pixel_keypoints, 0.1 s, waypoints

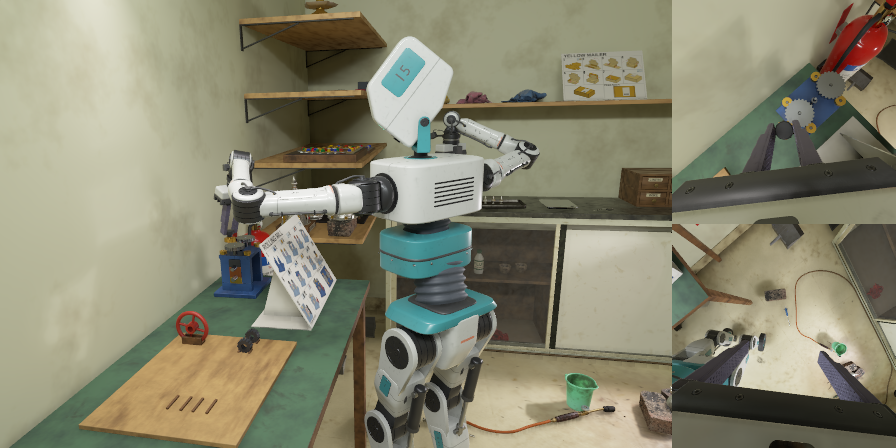R 451 -152 1887, 2 97 24, 81 -16 56, 128. L -365 19 1624, -24 85 47, 70 -18 69, 32. Base. Camera 659, -2 -97 -24

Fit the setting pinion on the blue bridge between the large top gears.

R613396500 L404449542405492539395494547 B500500500
